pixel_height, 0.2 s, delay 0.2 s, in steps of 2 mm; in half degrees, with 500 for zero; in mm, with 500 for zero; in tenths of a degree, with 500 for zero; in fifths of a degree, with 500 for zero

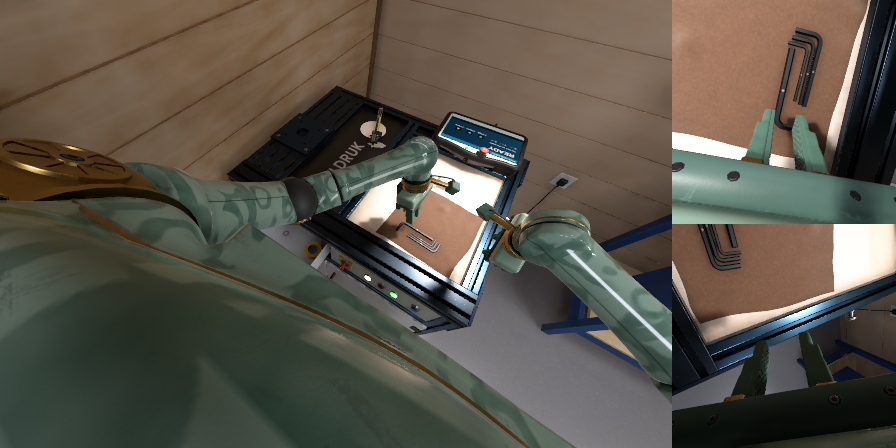R 380 496 224, 24 91 35, 53 -42 74, 33. L 223 554 344, 20 97 -15, -63 1 -78, 21. Base. Head 34 60. Camera 1519, 0 87 50, 100 0 0

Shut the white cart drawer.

R492245511 L409215482500497501500 B500500500
